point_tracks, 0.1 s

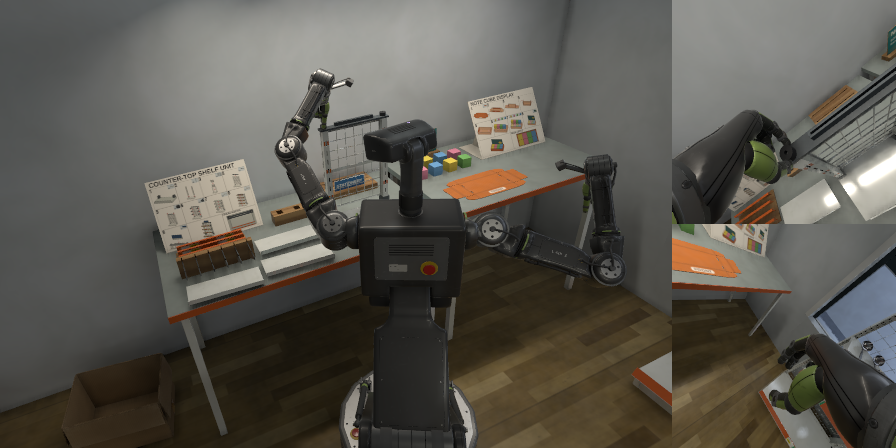R 820 -66 1475, 13 80 58, 58 -53 61, 42, tips 15 18 124, 24 75 125, 6 75 125, -10 40 66, -21 39 59. L -49 -384 1748, 7 84 54, 32 49 -81, 8, tips 10 -31 124, 20 -64 126, 6 -44 69, -10 -42 61, -21 -41 56. Base. Camera 1798, -7 -84 -53
0: (594.5, 170.8, 1.406)
1: (584.5, 207.8, 1.456)
2: (589.2, 198.1, 1.494)
3: (0.015, 0.018, 0.124)
4: (0.024, 0.075, 0.125)
5: (0.006, 0.075, 0.125)
6: (-0.010, 0.040, 0.066)
7: (-0.021, 0.039, 0.059)
10: (319.6, 92.5, 1.683)
11: (323.5, 124.6, 1.736)
12: (321.3, 122.3, 1.759)
13: (0.010, -0.031, 0.124)
14: (0.020, -0.064, 0.126)
15: (0.006, -0.044, 0.069)
16: (-0.010, -0.042, 0.061)
17: (-0.021, -0.041, 0.056)
base: (0.000, 0.000, 0.000)

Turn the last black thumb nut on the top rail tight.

0: (594.5, 170.7, 1.406)
1: (584.5, 207.7, 1.456)
2: (589.1, 198.1, 1.494)
5: (0.006, 0.076, 0.125)
7: (-0.021, 0.040, 0.059)
10: (319.4, 92.5, 1.683)
11: (323.0, 124.3, 1.740)
12: (321.4, 122.7, 1.756)
13: (0.010, -0.048, 0.121)
14: (0.023, -0.048, 0.121)
15: (0.006, -0.044, 0.070)
